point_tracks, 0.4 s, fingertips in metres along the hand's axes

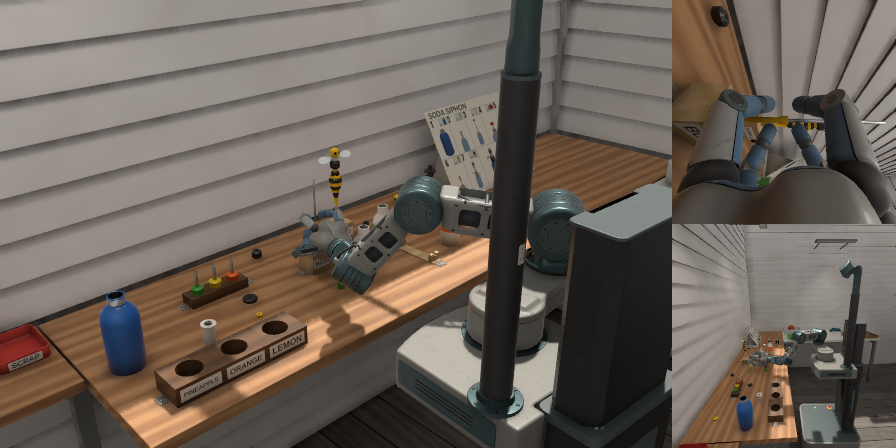R -53 2 1784, -37 -35 86, 63 -78 -5, 39, tips 0 -29 158, 28 0 157, 0 29 158, -29 0 158. Base. Camera 859, -3 -91 -41
0: (331.4, 241.4, 1.680)
1: (307.2, 232.8, 1.785)
2: (321.6, 214.9, 1.782)
3 thumb: (0.000, -0.029, 0.158)
4 index: (0.028, 0.000, 0.157)
5 middle: (0.000, 0.029, 0.158)
6 ring: (-0.029, 0.000, 0.158)
base: (0.000, 0.000, 0.000)

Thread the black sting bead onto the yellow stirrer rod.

0: (333.9, 241.9, 1.666)
1: (309.4, 233.2, 1.771)
2: (323.9, 215.2, 1.768)
4 index: (0.028, 0.000, 0.158)
